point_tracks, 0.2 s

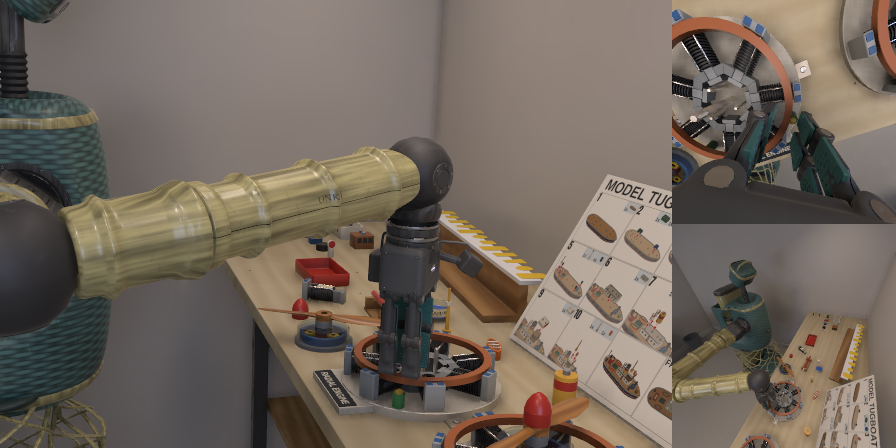R 85 165 1052, -4 97 22, -37 19 -91, 30. Camera 457, 4 -98 -21
0: (409.5, 262.3, 1.025)
1: (409.4, 348.5, 1.075)
2: (397.5, 361.8, 1.030)

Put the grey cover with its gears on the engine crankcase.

0: (404.2, 239.0, 1.034)
1: (408.0, 324.5, 1.088)
2: (392.3, 339.9, 1.031)
